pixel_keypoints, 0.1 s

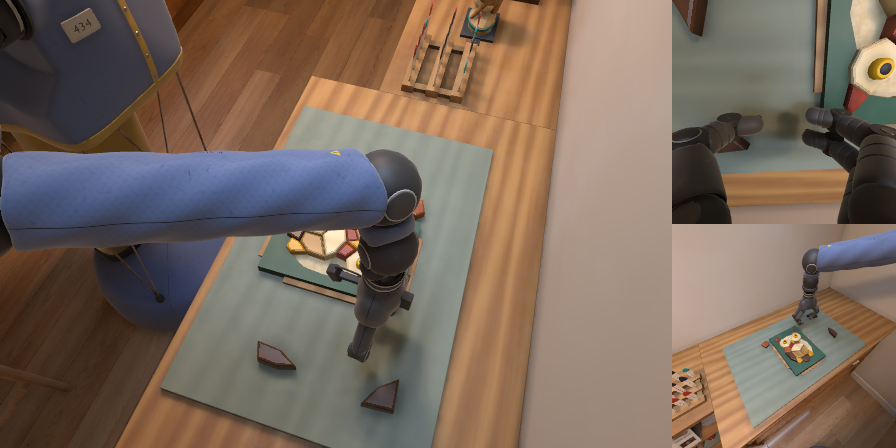R 66 175 887, -1 55 83, 43 -75 50, 47, tips 0 -36 159, 15 34 160, -15 34 160. Base. Camera 893, 0 -56 -83

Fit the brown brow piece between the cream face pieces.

R545622485524687490555647482t500500500i500500500m500500500 B500500500
